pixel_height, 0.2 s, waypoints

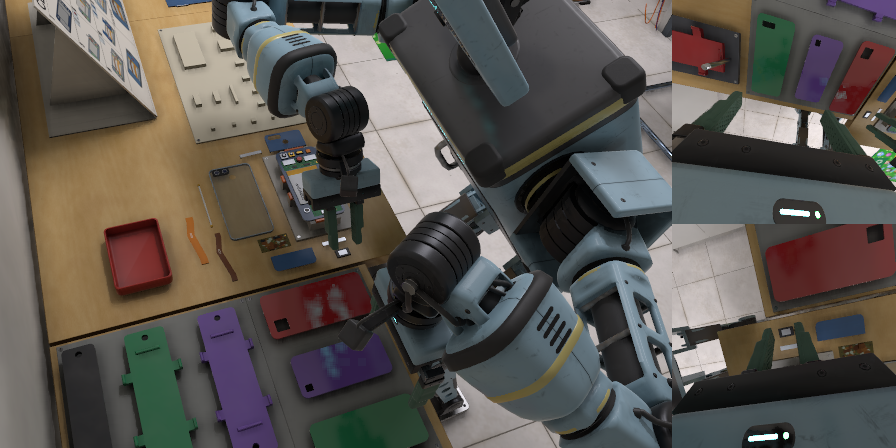R 93 827 618, 15 91 -39, -93 0 -36, 29. L 144 715 360, 0 100 0, -36 0 93, 110. Base. Camera 867, 7 79 61, 100 -9 0

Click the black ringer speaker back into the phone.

R344238039500500500500 L397354152 B500500500
